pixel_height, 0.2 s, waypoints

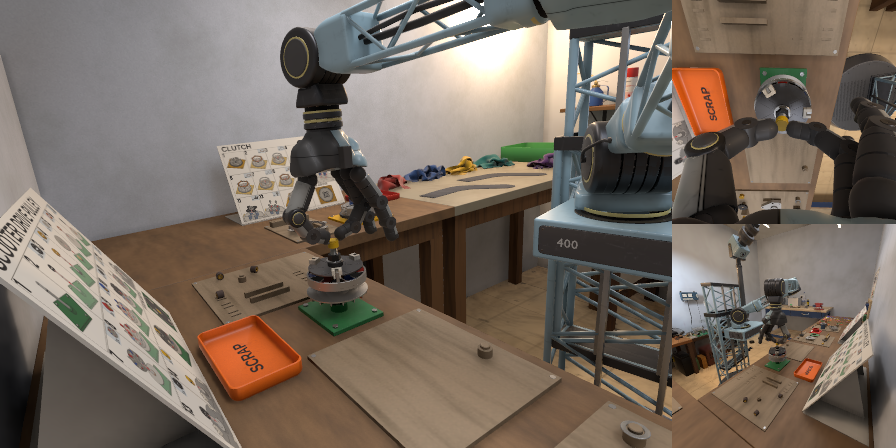R -20 192 629, 0 100 0, 86 0 51, 9, tips 0 -20 159, 30 95 176, 0 13 160, -30 95 176. Base. Camera 321, -2 26 97, 100 9 0

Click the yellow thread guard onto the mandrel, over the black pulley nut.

R333242121500500500491t500508496i500501500m500488494r500500500 B500500500
